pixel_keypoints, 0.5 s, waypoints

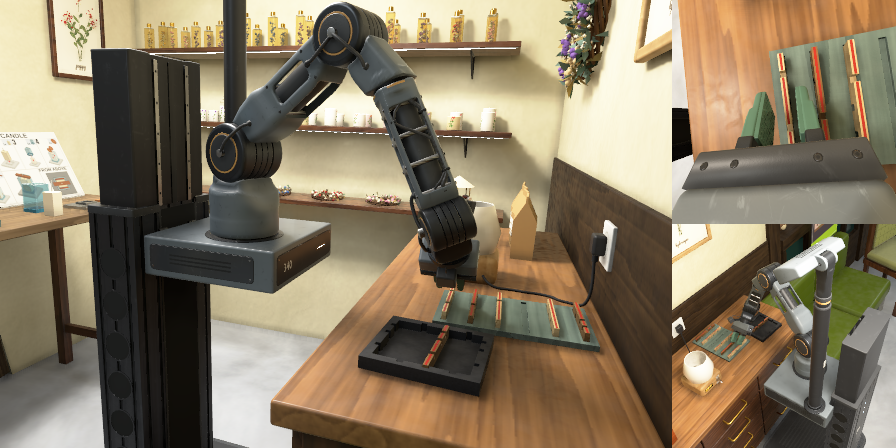R 212 99 900, 22 53 82, 94 9 -32, 27. Base. Camera 1156, 3 -98 -20

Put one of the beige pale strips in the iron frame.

R609556512601599509621602512
